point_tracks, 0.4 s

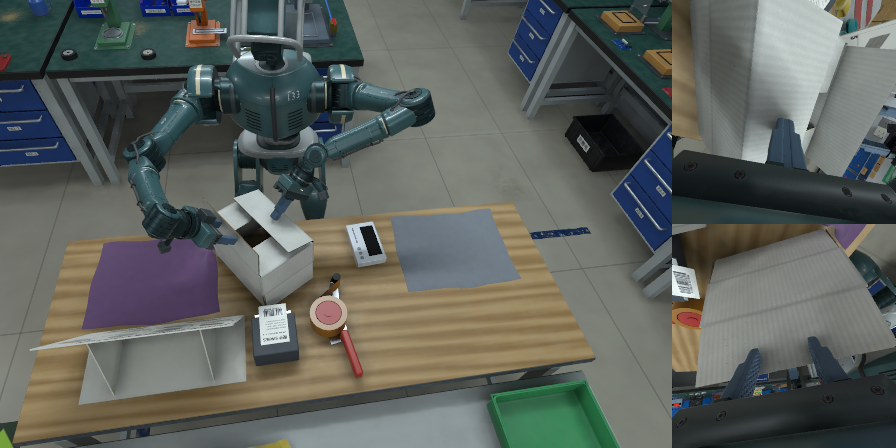R -290 21 1102, 42 14 90, -68 -61 41, 60. L -172 -25 1213, -57 79 24, -48 -8 -87, 0. Base. Camera 1167, 5 -61 -79
0: (190.0, 225.0, 0.994)
1: (232.3, 240.7, 1.086)
2: (214.7, 221.9, 1.118)
10: (297.7, 180.2, 1.184)
11: (272.6, 213.9, 1.204)
12: (276.9, 214.7, 1.221)
base: (0.000, 0.000, 0.000)

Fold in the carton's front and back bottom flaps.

0: (196.4, 222.5, 1.004)
1: (237.8, 238.2, 1.096)
2: (220.2, 219.7, 1.128)
10: (297.2, 181.3, 1.187)
11: (272.4, 215.0, 1.208)
12: (276.7, 215.6, 1.226)
